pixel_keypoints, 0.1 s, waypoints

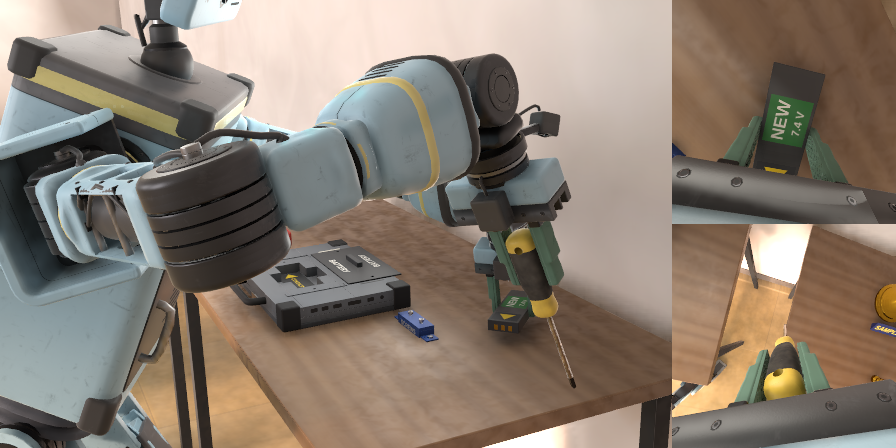R 212 50 872, 39 85 36, 73 -5 -68, 33. L 306 141 1406, 17 89 42, 88 5 -46, 52. Base. Camera 584, -5 -96 -28

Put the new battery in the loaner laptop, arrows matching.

R660422501688569488704568514 L662528497687625493654617496 B500500500
